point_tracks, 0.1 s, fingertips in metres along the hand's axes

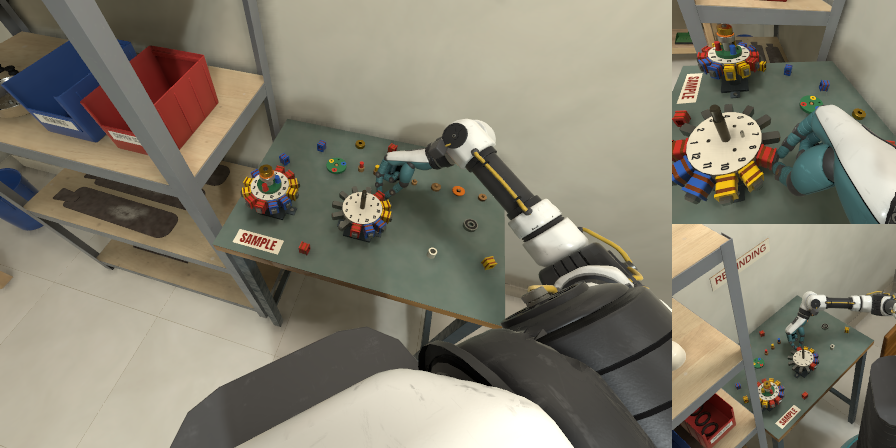R 116 -78 736, -37 76 53, -68 -61 39, 0, tips 13 37 123, 16 57 124, 6 44 68, -10 40 60, -21 40 54. Base. Head -25 55. Camera 1454, 1 -55 -84
0: (407.9, 146.4, 0.672)
1: (386.2, 193.2, 0.732)
2: (380.0, 188.4, 0.740)
3 thumb: (0.013, 0.037, 0.123)
4 index: (0.016, 0.057, 0.124)
5 middle: (0.006, 0.044, 0.068)
6 ring: (-0.010, 0.040, 0.060)
7 little: (-0.021, 0.040, 0.054)
base: (0.000, 0.000, 0.000)
head: (-0.431, 0.965)

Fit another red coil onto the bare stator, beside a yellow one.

0: (414.4, 140.1, 0.680)
1: (390.3, 185.6, 0.742)
2: (384.4, 180.3, 0.752)
3 thumb: (0.013, 0.034, 0.123)
4 index: (0.016, 0.061, 0.124)
5 middle: (0.006, 0.044, 0.070)
6 ring: (-0.010, 0.040, 0.061)
7 little: (-0.021, 0.040, 0.055)
head: (-0.430, 0.965)
